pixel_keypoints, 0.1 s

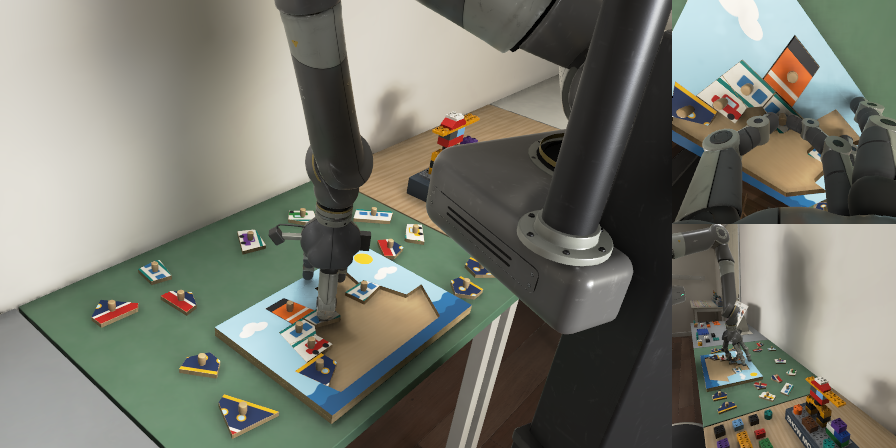R -21 139 1184, -9 85 52, -1 -52 85, 7, tips 0 -18 175, 30 95 176, 0 12 177, -30 94 176. Base. Camera 782, 9 -85 -52

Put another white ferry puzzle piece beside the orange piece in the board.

R491533500485623503485613498t500509497m500488494r500501500 B500500500
